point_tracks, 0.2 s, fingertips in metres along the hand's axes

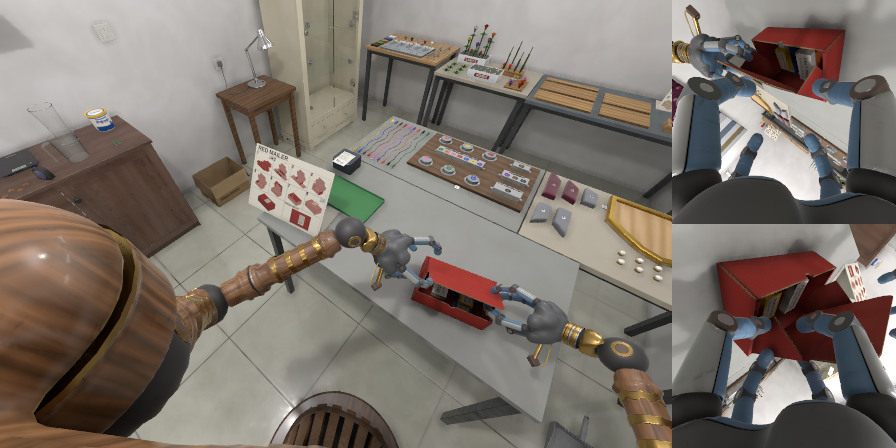R 517 252 836, -51 -19 84, -15 -94 -30, 57, tips 0 -38 179, 38 0 179, 0 39 179, -38 0 179. L 261 123 807, 79 36 49, -59 64 49, 110, tips 0 65 179, 64 0 178, 0 -64 179, -64 0 179. Base. Camera 932, 0 -64 -77
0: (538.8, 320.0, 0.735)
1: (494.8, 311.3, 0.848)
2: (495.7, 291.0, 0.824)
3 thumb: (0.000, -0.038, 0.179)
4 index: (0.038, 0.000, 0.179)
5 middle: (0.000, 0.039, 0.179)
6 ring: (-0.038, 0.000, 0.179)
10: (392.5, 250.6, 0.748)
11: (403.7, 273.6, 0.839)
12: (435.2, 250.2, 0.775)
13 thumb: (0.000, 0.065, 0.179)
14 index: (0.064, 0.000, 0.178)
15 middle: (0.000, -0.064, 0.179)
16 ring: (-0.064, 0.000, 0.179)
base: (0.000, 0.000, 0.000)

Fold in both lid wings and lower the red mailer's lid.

0: (538.7, 320.0, 0.736)
1: (494.8, 309.4, 0.846)
2: (495.6, 293.0, 0.827)
3 thumb: (0.000, -0.037, 0.178)
5 middle: (0.001, 0.035, 0.178)
6 ring: (-0.038, 0.000, 0.178)
10: (405.8, 250.4, 0.714)
11: (407.8, 274.2, 0.820)
12: (448.8, 248.1, 0.753)
13 thumb: (0.000, 0.075, 0.179)
14 index: (0.075, 0.000, 0.178)
15 middle: (0.000, -0.075, 0.179)
16 ring: (-0.075, 0.000, 0.179)
